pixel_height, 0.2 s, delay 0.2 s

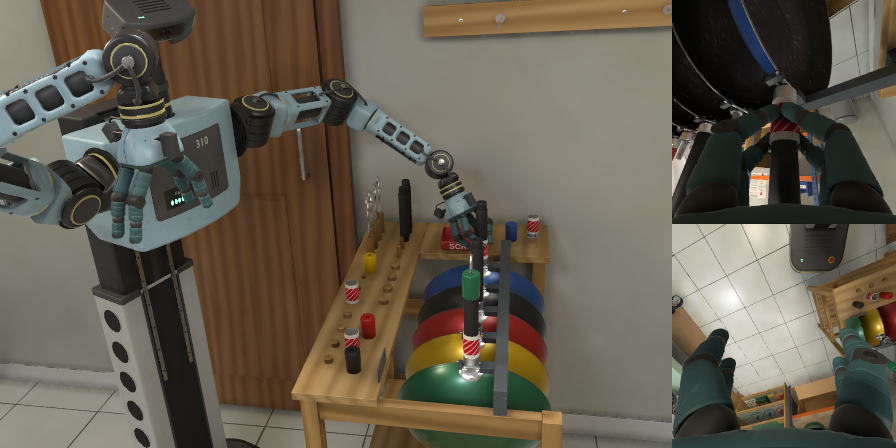R -275 354 882, 0 100 0, 58 0 81, 112, tips 19 -66 131, 19 66 131, -19 66 131, -19 -66 131. L 296 753 1517, 38 82 -43, 75 0 66, 0, tips 22 5 127, 19 -11 131, -19 -15 132, -19 16 132. Base. Camera 847, -3 40 91, 100 8 0

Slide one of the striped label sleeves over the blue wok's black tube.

R165212494500500500500t500500500i500500500m500500500r500500500 L480244091498501499545t496527504i500481500m500484498r500514499 B500500500
